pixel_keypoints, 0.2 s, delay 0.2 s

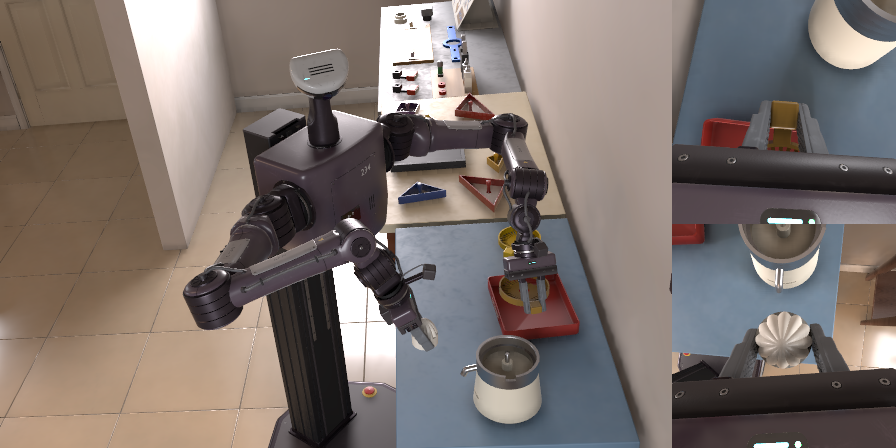R 183 229 1684, 52 69 51, 10 54 -84, 53. L 456 190 1870, 14 98 9, -99 15 -1, 25. Base. Camera 1348, -11 -83 -54

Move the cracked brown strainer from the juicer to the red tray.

R559608500583649498590678503 L694539540697613540705611540 B500500500
